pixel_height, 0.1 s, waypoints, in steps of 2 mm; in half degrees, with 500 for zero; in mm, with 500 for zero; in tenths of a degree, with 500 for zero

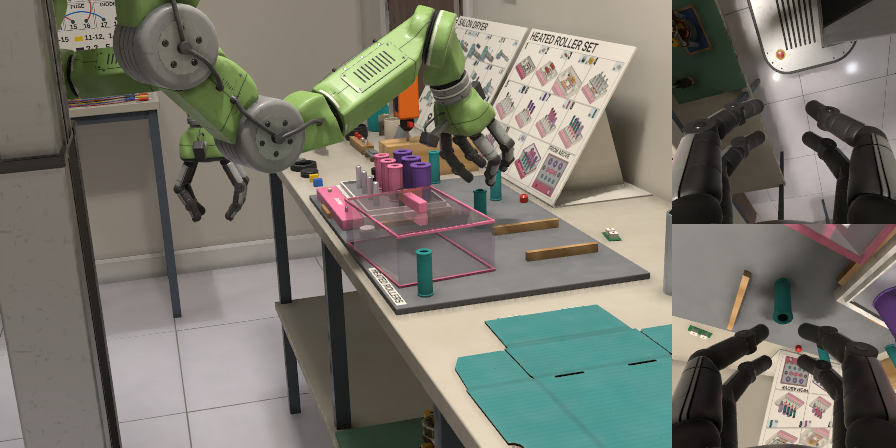R 215 361 1432, 35 88 32, -67 0 74, 28, tips 18 -22 147, 18 22 147, -18 21 147, -18 -21 147. L -233 424 1510, 0 100 0, -100 0 6, 40, tips 18 28 147, 18 -28 147, -18 -28 147, -18 28 147. Base. Camera 1245, -2 29 96, 100 6 0

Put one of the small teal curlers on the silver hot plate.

R483180432500501500496t500503500i500497500m500497500r500503500 L214209411501499500501t500501500i500499500m500500500r500500500
